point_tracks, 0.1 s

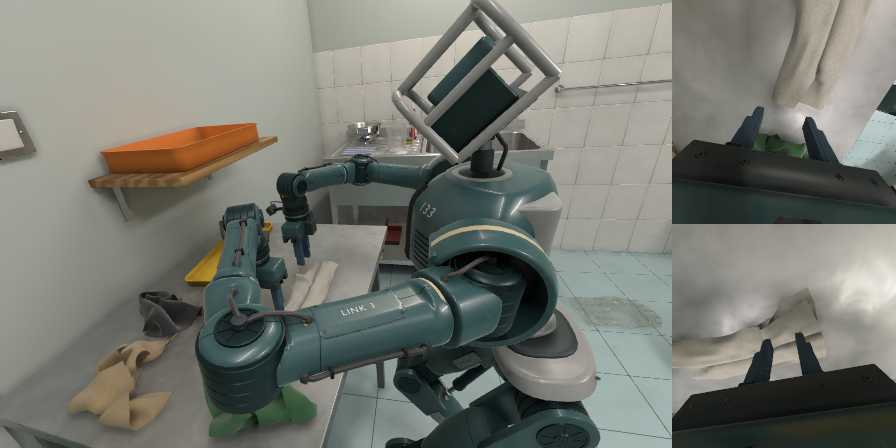R -90 92 869, 10 90 42, 28 -43 86, 32. L -150 182 668, 10 90 42, 96 3 -29, 55. Base. Camera 1330, -10 -90 -42
0: (296.3, 216.6, 0.819)
1: (299.1, 260.9, 0.846)
2: (306.0, 251.3, 0.891)
10: (253.1, 260.6, 0.618)
11: (280.9, 310.3, 0.657)
12: (249.4, 306.5, 0.679)
base: (0.000, 0.000, 0.000)

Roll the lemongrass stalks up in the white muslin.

0: (297.8, 219.4, 0.823)
1: (300.6, 263.4, 0.851)
2: (307.3, 253.7, 0.896)
10: (253.1, 260.6, 0.617)
11: (280.9, 310.2, 0.657)
12: (249.5, 306.4, 0.679)
